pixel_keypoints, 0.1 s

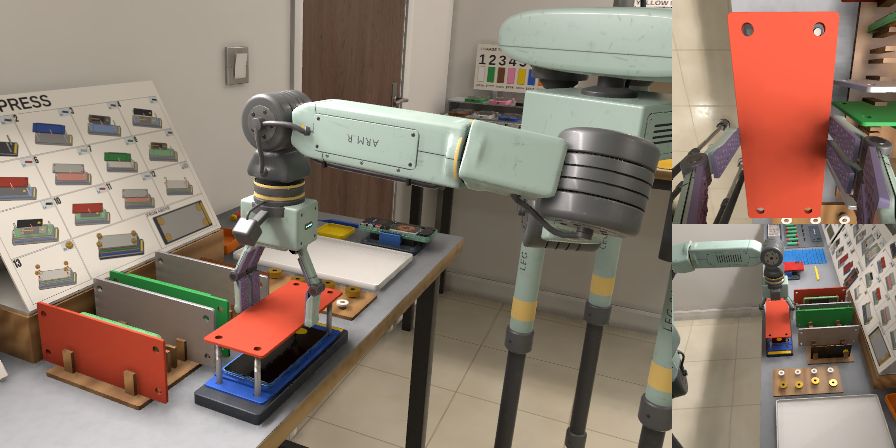R -75 109 838, -3 95 31, -89 -17 43, 85. Base. Camera 1306, 3 -95 -31

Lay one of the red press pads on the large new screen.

R443498502473639505412615499 B500500500
